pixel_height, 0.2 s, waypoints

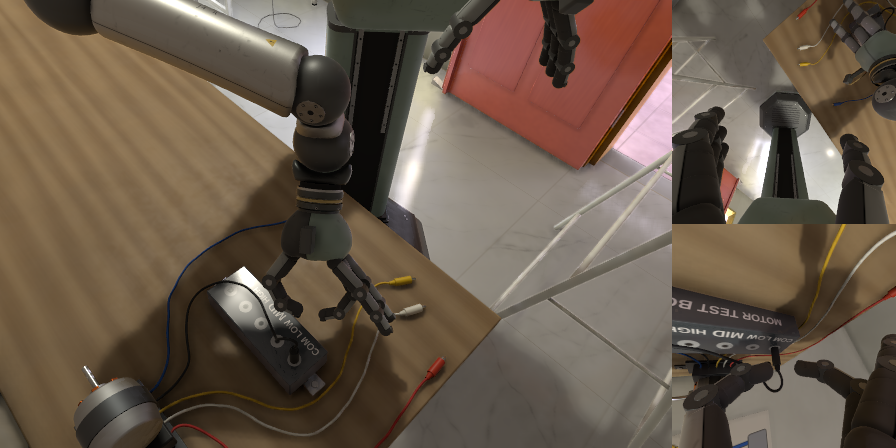R 6 554 277, -3 74 -67, 97 -14 -20, 21, tips 0 -20 129, 23 102 130, 0 18 131, -23 102 129. L 212 288 484, 0 100 0, -100 0 -7, 126, tips 0 76 145, 23 -74 147, 0 -74 147, -23 -74 147. Base. Camera 634, 6 78 62, 100 -7 0

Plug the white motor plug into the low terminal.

R320314084516514485500t500500500i500500500m500501500r500500500 L496061346500500500500 B500500500
